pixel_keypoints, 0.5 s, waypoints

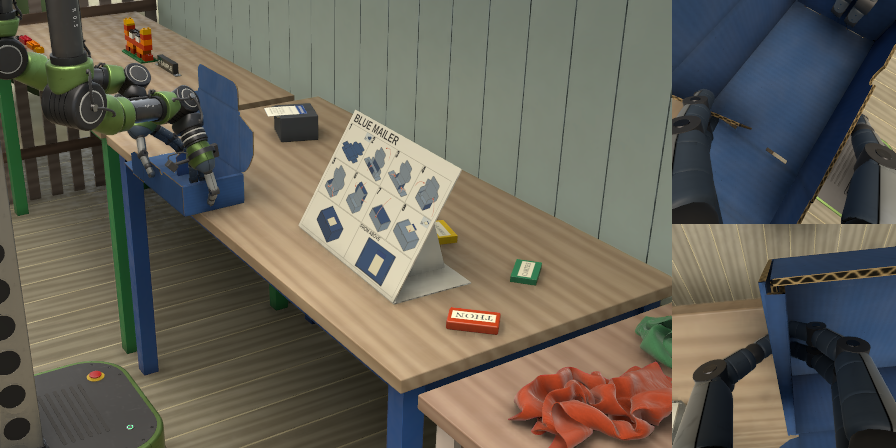R -309 -61 2434, 10 85 51, -54 -39 75, 5, tips 0 -13 142, 12 10 144, -12 10 144. L -427 -160 2570, 59 81 6, -48 40 -78, 126, tips 0 75 145, 12 -75 147, -12 -74 147. Base. Camera 995, 0 -91 -42

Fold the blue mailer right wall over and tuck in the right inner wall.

R364363489377436485367424495t500487502i500517502m500518502 L305349501316420501349392499t500500500i500471480m500543506 B500500500
